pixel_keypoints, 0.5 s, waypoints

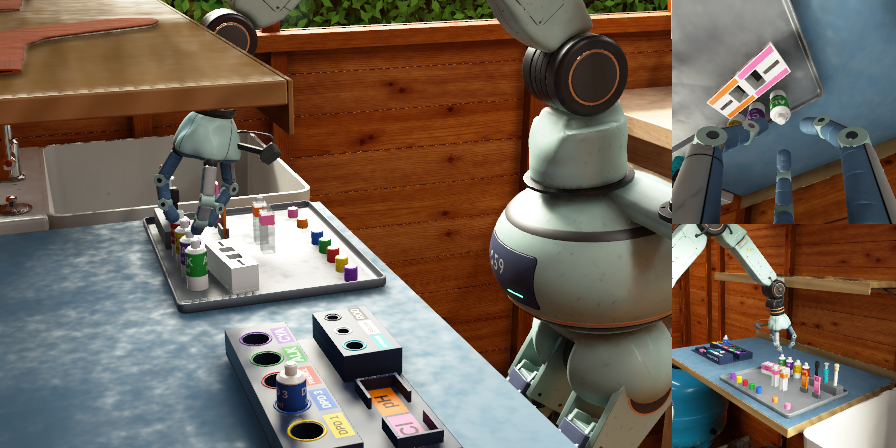R -197 -8 1300, -21 95 25, -65 5 -76, 42, tips 0 -29 146, 25 14 146, -25 14 146. Base. Camera 512, -1 -95 -32

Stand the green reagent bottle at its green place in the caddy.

R375417512378536513342541511t500500500i500500500m500500500 B500500500
